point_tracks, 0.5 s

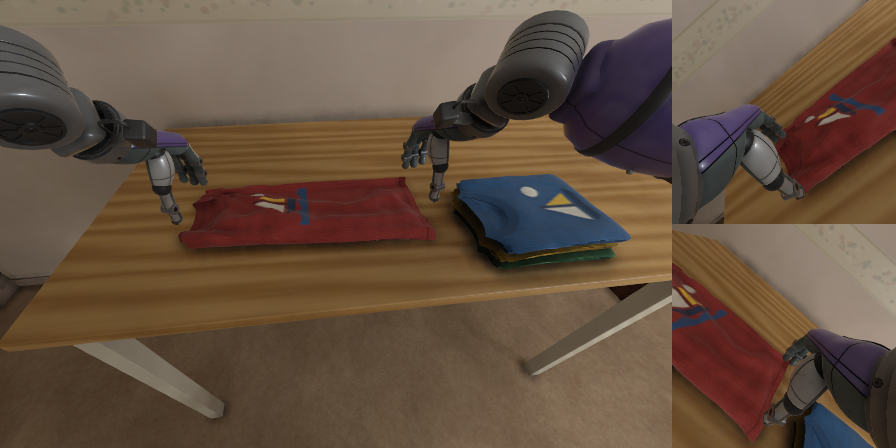R 149 -84 458, 0 69 72, -25 -70 67, 81, tips 15 -1 125, 21 95 126, 4 94 125, -13 94 122. L -239 -46 421, 0 69 72, -2 72 -69, 77, tips 15 -1 125, 21 -92 126, 4 -93 126, -13 -93 122. Base. Head -6 45. Camera 376, 0 -71 -71
0: (439.7, 105.9, 0.371)
1: (434.4, 193.2, 0.424)
2: (407.5, 159.9, 0.492)
3: (0.015, -0.001, 0.125)
4: (0.021, 0.095, 0.126)
5: (0.004, 0.094, 0.125)
6: (-0.013, 0.094, 0.122)
10: (148.6, 122.1, 0.334)
11: (173.4, 215.4, 0.387)
12: (198.5, 176.4, 0.454)
13: (0.015, -0.001, 0.125)
14: (0.021, -0.092, 0.126)
15: (0.004, -0.093, 0.126)
16: (-0.013, -0.093, 0.122)
base: (0.000, 0.000, 0.000)
head: (-0.106, 0.785)

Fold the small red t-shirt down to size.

0: (442.8, 122.7, 0.373)
1: (433.5, 204.8, 0.431)
2: (412.0, 173.6, 0.490)
3: (0.015, 0.005, 0.125)
4: (0.021, 0.087, 0.126)
5: (0.004, 0.087, 0.125)
6: (-0.013, 0.087, 0.122)
10: (151.8, 136.9, 0.341)
11: (178.9, 223.3, 0.400)
12: (198.0, 187.6, 0.458)
13: (0.015, -0.006, 0.125)
14: (0.021, -0.086, 0.125)
15: (0.004, -0.086, 0.126)
16: (-0.012, -0.087, 0.122)
